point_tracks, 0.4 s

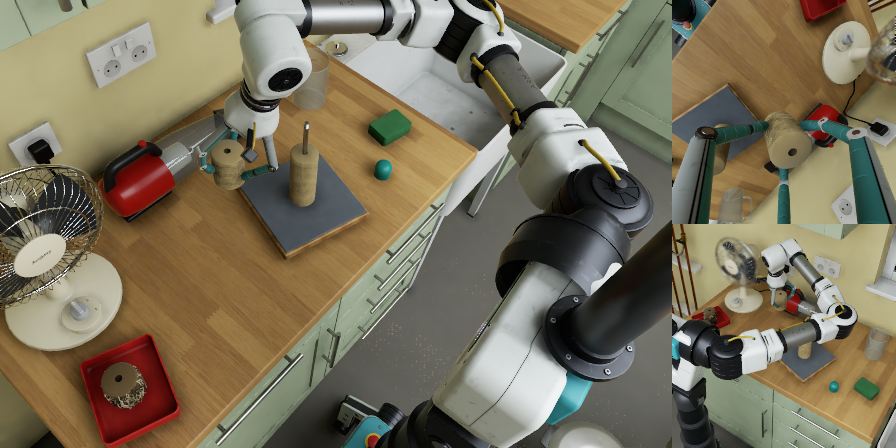R -188 -107 947, -38 38 84, -80 -60 -9, 53, tips 0 -33 199, 29 17 199, -28 16 199. Camera 995, 9 -55 -83
0: (244.6, 126.2, 0.846)
1: (245.3, 175.0, 0.950)
2: (211.6, 149.9, 0.944)
3: (0.000, -0.033, 0.199)
4: (0.029, 0.017, 0.199)
5: (-0.028, 0.016, 0.199)

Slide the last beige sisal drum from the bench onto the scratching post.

0: (291.7, 71.7, 0.821)
1: (284.4, 124.8, 0.925)
2: (258.9, 102.6, 0.923)
3: (0.000, -0.019, 0.196)
4: (0.012, 0.008, 0.194)
5: (-0.011, 0.005, 0.195)
